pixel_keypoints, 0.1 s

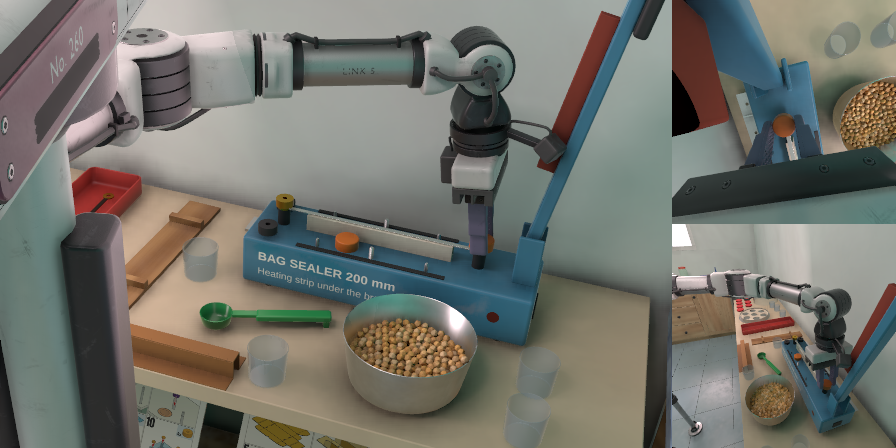R 177 15 1142, 9 87 49, -30 49 -82, 29. Base. Camera 710, 7 -85 -52

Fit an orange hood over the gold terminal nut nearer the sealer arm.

R643401508643527497640539517 B500500500
